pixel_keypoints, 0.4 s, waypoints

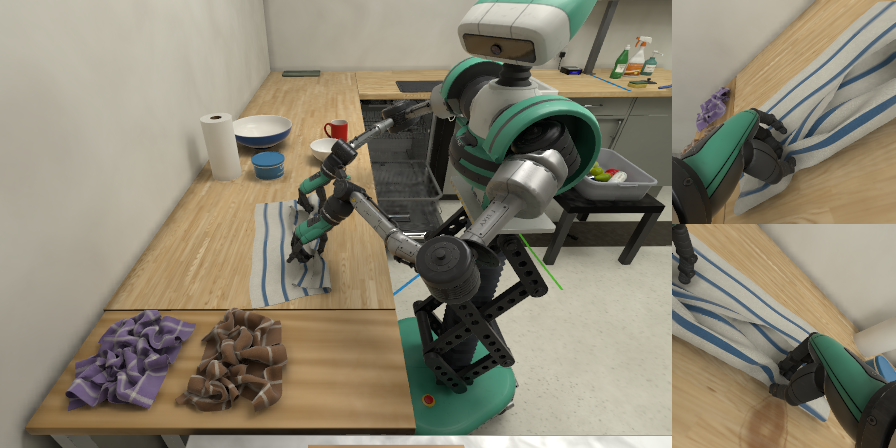R -76 -41 1153, 1 82 57, -100 5 -6, 11, tips 17 24 126, 21 52 126, 4 49 125, -13 51 123, -28 90 109. L -70 82 981, 1 82 57, 100 -5 6, 22, tips 16 -29 123, 21 -87 126, 4 -44 124, -12 -62 122, -28 -103 103. Base. Camera 1557, -1 -82 -57

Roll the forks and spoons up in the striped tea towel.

R475431501480480501474481502t499521495i499491497m500498499r500497499l501500500 L474489501481542500469544501t500497500i500501500m500502499r500502500l500500500 B500500500
